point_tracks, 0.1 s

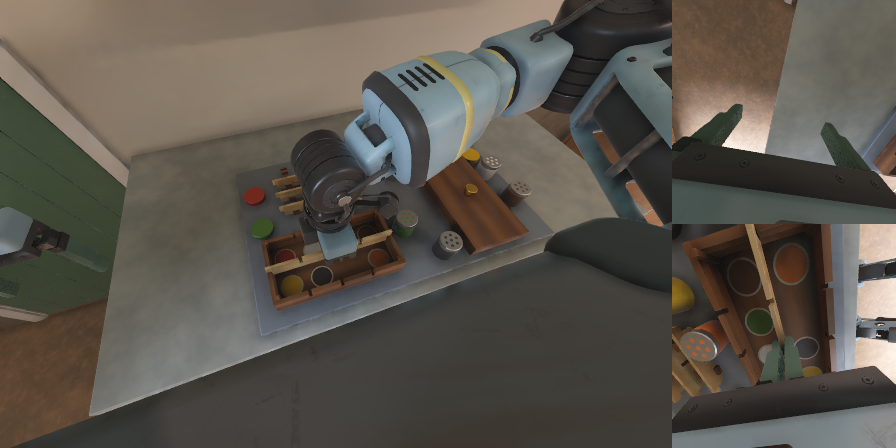R -9 51 449, 0 53 85, 32 81 -50, 4. L -422 77 356, 0 53 85, 95 -28 17, 110. Base. Head -19 58. Camera 462, 0 -53 -85
0: (328.6, 214.3, 0.347)
1: (328.2, 244.4, 0.455)
2: (332.2, 255.5, 0.442)
10: (-60.1, 234.9, 0.255)
11: (101.2, 261.2, 0.367)
12: (1.2, 288.4, 0.345)
base: (0.000, 0.000, 0.000)
head: (-0.330, 1.015)

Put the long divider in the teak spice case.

0: (328.6, 213.9, 0.349)
1: (328.4, 244.8, 0.456)
2: (331.6, 254.0, 0.446)
10: (-59.8, 234.7, 0.255)
11: (101.2, 261.0, 0.368)
12: (1.3, 288.2, 0.346)
